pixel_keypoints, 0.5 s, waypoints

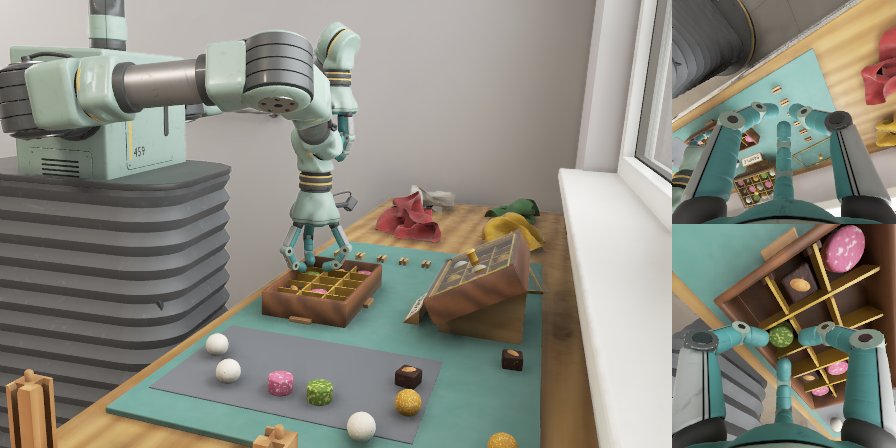R -43 84 1143, -4 97 22, 21 23 -95, 36, tips 0 -27 132, 23 12 133, -22 13 132. L -2 -157 1382, -3 98 22, 31 -20 93, 15, tips 0 15 147, 14 -8 147, -13 -8 147. Base. Camera 384, 4 -97 -22

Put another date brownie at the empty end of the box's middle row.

R512488340512588353507608334t500495500i503502499m495503500 L500314500501394502496396498t500501500i499501500m501501500 B500500500
